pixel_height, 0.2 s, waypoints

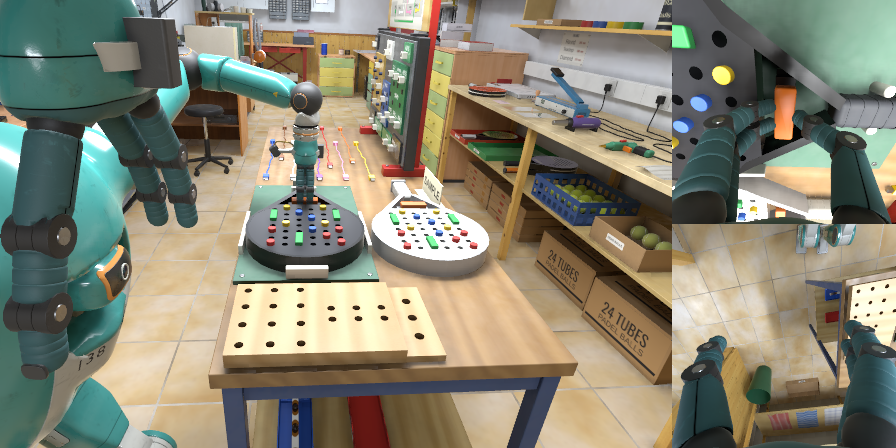R -123 136 220, 0 100 0, 4 0 100, 126, tips 0 -75 146, 12 74 147, -12 74 147. L -60 400 955, -1 100 0, -7 0 100, 16, tips 0 17 144, 12 -16 146, -12 -16 146. Base. Camera 445, 2 44 90, 100 -4 0

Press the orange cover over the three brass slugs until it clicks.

R124256309 L304198040500500500485t500476489i500519491m500519492 B500500500
